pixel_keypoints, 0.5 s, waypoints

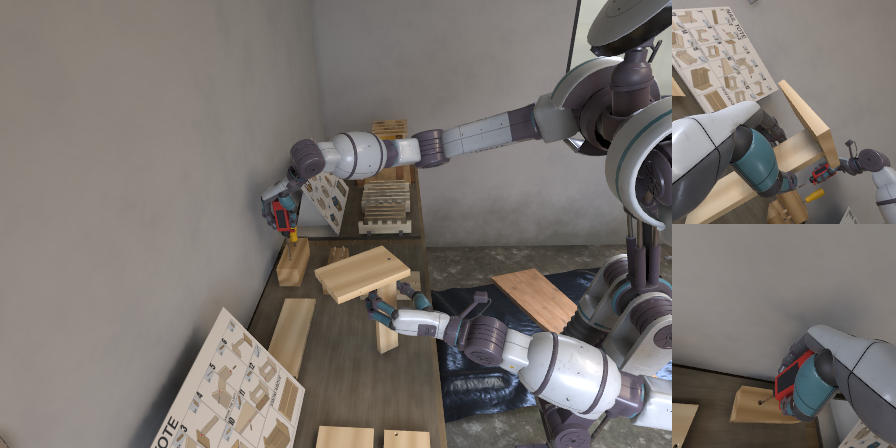R -171 0 1369, 10 86 50, -89 -14 43, 35, tips 6 29 151, 30 79 153, 8 88 155. L 122 161 1056, -46 -48 75, 89 -26 39, 48, tips 22 -23 153, 30 -92 154, 5 -92 155. Base. Camera 1704, -9 -87 -49

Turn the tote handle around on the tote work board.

R439452504451504507440502502t510537489i499479492m499484495 L578646501557594499539604504t499459487i499529491m500514496 B500500500
